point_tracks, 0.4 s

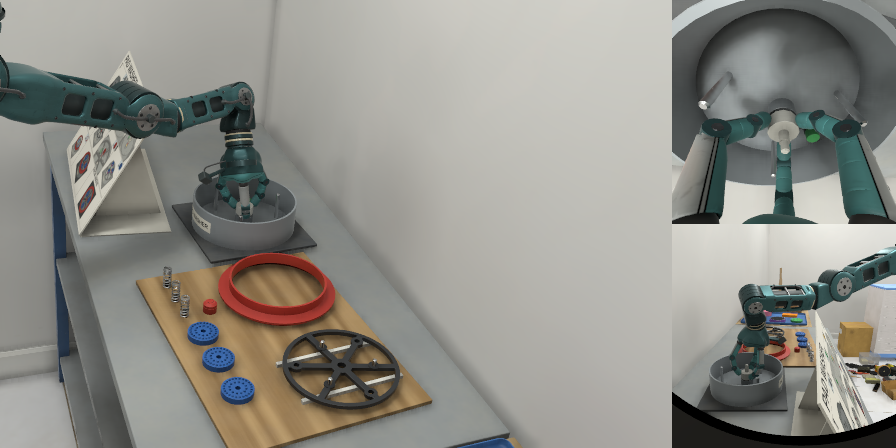R -203 -42 1837, -1 76 66, -16 -65 74, 33, tips 0 -26 152, 21 12 152, -21 12 152. Base. Camera 945, 13 -86 -49
0: (240.0, 160.6, 1.759)
1: (244.6, 211.8, 1.817)
2: (242.8, 196.7, 1.857)
3: (0.000, -0.026, 0.152)
4: (0.021, 0.012, 0.152)
5: (-0.021, 0.012, 0.152)
base: (0.000, 0.000, 0.000)

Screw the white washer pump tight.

0: (240.3, 161.1, 1.757)
1: (244.4, 212.0, 1.817)
2: (241.8, 196.7, 1.856)
3: (0.000, -0.027, 0.152)
4: (0.022, 0.012, 0.152)
5: (-0.022, 0.012, 0.151)
